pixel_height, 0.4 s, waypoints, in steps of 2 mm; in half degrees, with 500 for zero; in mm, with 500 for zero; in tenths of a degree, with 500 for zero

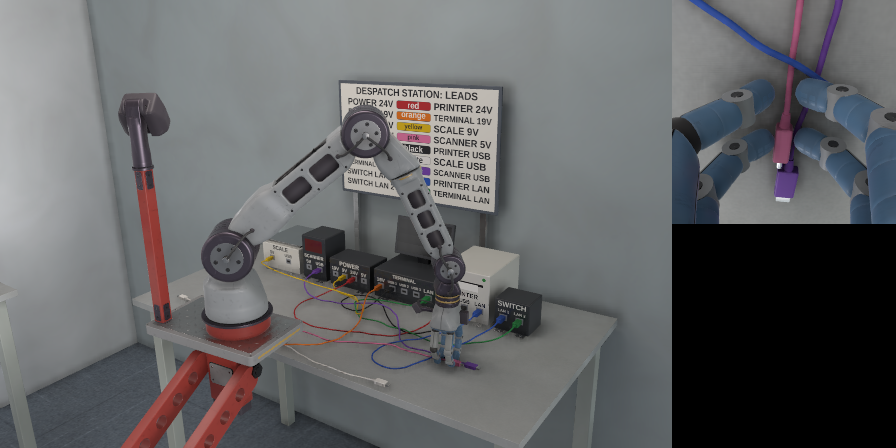R 243 846 1472, 0 100 1, 46 0 89, 12, tips 19 -13 147, 18 16 146, -18 14 147, -18 -15 146. Base. Camera 1661, -1 31 95, 100 4 0

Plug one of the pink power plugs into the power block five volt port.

R445357406500500500488t500508500i500494500m500492499r500500500
